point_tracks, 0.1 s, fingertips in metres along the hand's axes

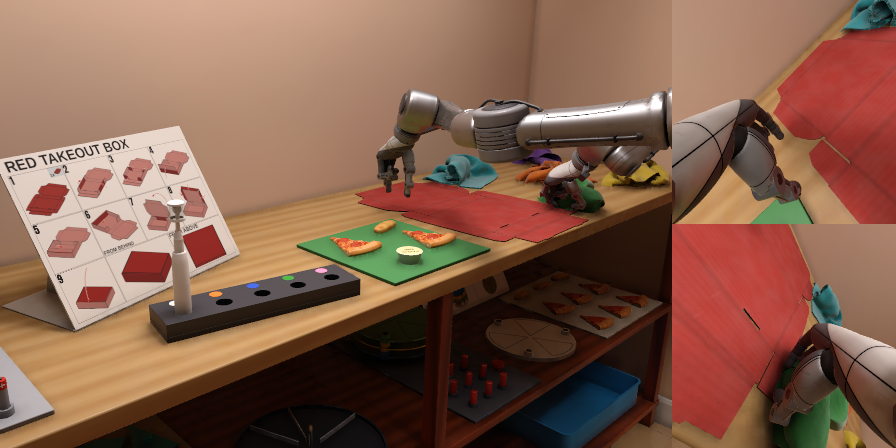R 601 -44 1734, 31 80 52, -70 -19 69, 21, tips 15 25 122, 17 76 123, 7 47 80, -11 44 71. L 157 -87 1661, 5 98 21, 51 16 -85, 46, tips 12 -8 133, 16 -94 134, 7 -47 80, -11 -43 72. Base. Camera 1360, 0 -96 -30
0: (557.9, 168.0, 1.672)
1: (571.2, 207.6, 1.720)
2: (556.7, 205.0, 1.749)
3 thumb: (0.015, 0.025, 0.122)
4 index: (0.017, 0.076, 0.123)
5 middle: (0.007, 0.047, 0.080)
6 ring: (-0.011, 0.044, 0.071)
10: (396.0, 140.5, 1.635)
11: (405.3, 189.8, 1.633)
12: (389.9, 186.9, 1.689)
13 thumb: (0.012, -0.008, 0.133)
14 index: (0.016, -0.094, 0.134)
15 middle: (0.007, -0.047, 0.080)
16 ring: (-0.011, -0.043, 0.072)
base: (0.000, 0.000, 0.000)

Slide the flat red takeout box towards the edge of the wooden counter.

0: (557.6, 162.2, 1.661)
1: (572.3, 202.7, 1.707)
2: (554.1, 199.5, 1.742)
3 thumb: (0.014, 0.018, 0.124)
4 index: (0.016, 0.085, 0.125)
5 middle: (0.007, 0.047, 0.079)
10: (399.9, 140.6, 1.636)
11: (409.5, 189.8, 1.634)
12: (393.6, 187.0, 1.689)
14 index: (0.016, -0.093, 0.135)
15 middle: (0.007, -0.047, 0.081)
16 ring: (-0.011, -0.044, 0.071)
